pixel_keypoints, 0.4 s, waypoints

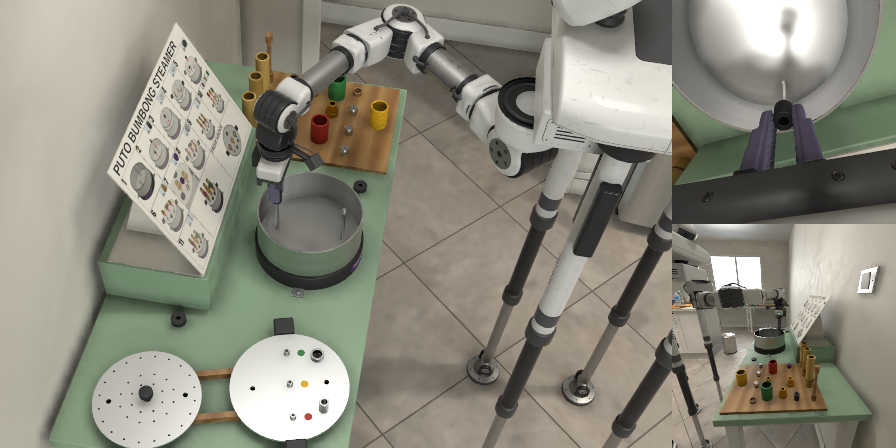R -121 -65 1754, -5 63 77, -23 75 -62, 18. Base. Camera 1481, 5 -63 -77

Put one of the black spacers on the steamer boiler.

R439409516441463512438473519 B500500500
